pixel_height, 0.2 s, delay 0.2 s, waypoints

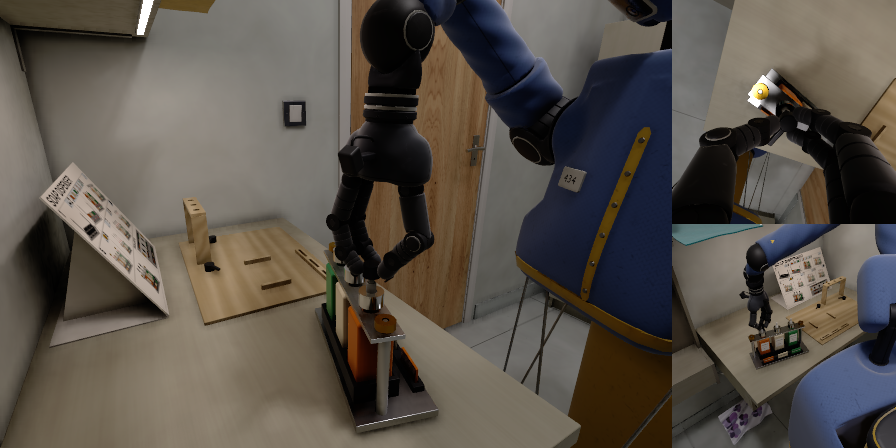R 52 194 427, -4 100 2, -76 -5 64, 10, tips 0 -15 175, 15 20 177, -15 14 177. Base. Camera 401, 0 31 95, 100 0 0

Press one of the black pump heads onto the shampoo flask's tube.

R376259212500500500501t500498500i500502500m500502500 B500500500
